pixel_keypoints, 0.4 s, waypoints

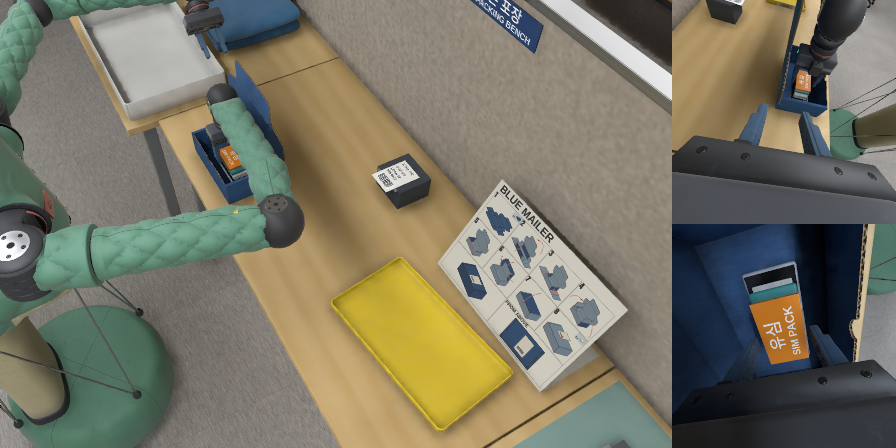R -314 -212 1881, -2 61 79, -86 39 -33, 70. L -359 -516 1883, 38 92 7, -87 38 -32, 44. Base. Camera 1421, 1 -61 -79

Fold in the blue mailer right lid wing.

R392334461410370464382387464 L373210492379271493399262492 B500500499
